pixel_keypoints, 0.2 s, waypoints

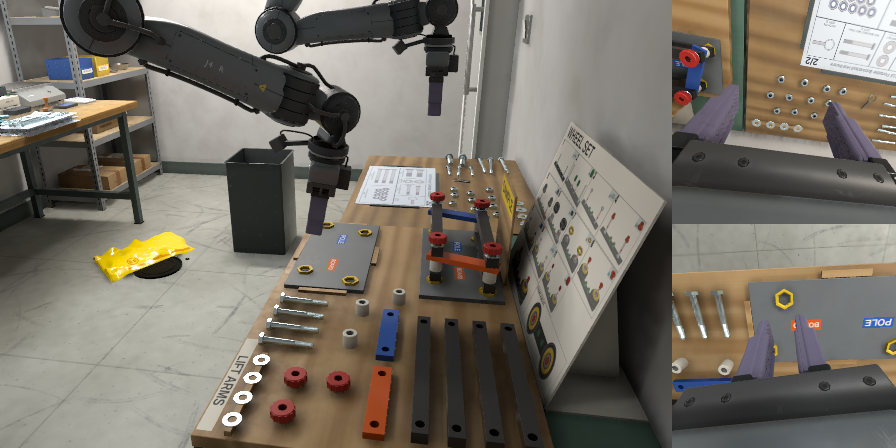R -37 -1 953, -17 90 40, 3 -40 92, 26. L 229 -273 1227, 1 92 38, 18 -38 91, 94. Base. Camera 1267, -1 -92 -38

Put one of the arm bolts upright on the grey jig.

R490435463473537467477523463 L600243500597317500597330500 B500500500
